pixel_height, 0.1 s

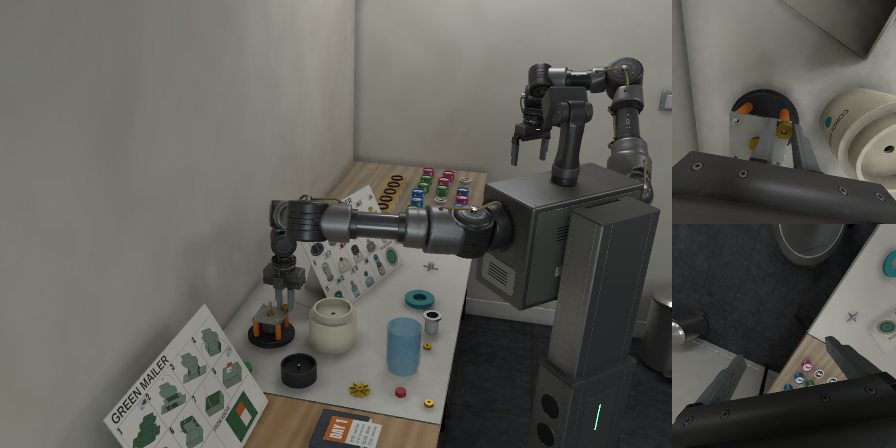R 633 710 2066, 0 100 0, -89 0 -45, 110. L -145 1002 1627, -1 100 0, 95 1 -32, 22. Base. Camera 1092, 0 42 91, 100 0 0

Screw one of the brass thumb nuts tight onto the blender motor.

R527158382500500500500 L284305090500496500479 B500500500
